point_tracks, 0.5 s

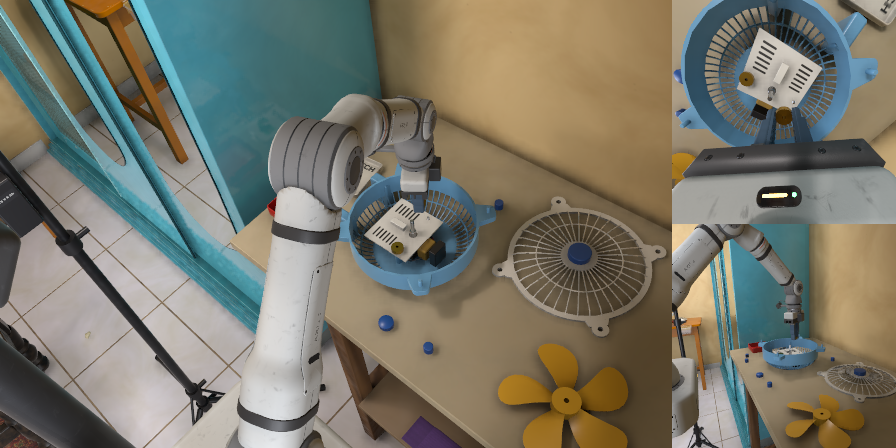R 165 -46 1243, 16 59 79, 16 -80 57, 22. Camera 1095, -16 -61 -78
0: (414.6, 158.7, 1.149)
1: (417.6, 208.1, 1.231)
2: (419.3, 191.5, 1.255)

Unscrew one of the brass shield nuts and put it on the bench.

0: (386.4, 188.8, 1.112)
1: (387.8, 231.6, 1.204)
2: (396.6, 226.6, 1.208)
